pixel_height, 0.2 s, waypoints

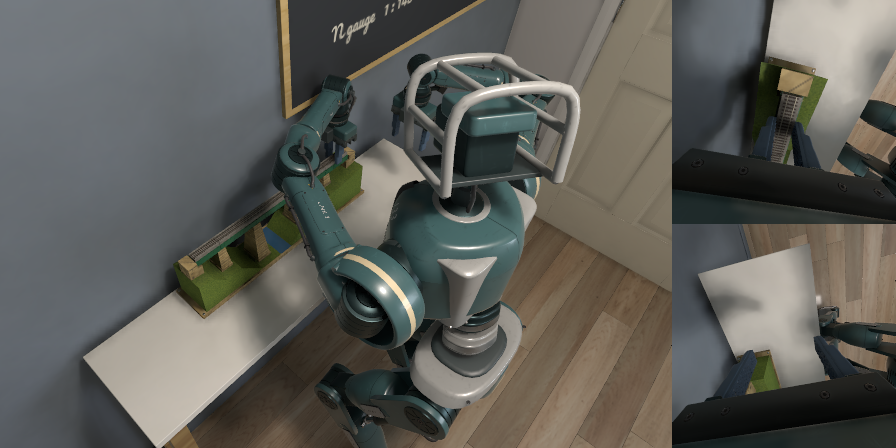R 228 841 1056, 0 100 1, 74 0 -67, 80. L 24 872 1011, 0 100 0, 74 1 -67, 23. Base. Camera 1034, 3 75 66, 100 -3 0

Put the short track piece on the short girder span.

R408137193500500500500 L333157156500500500477 B500500500
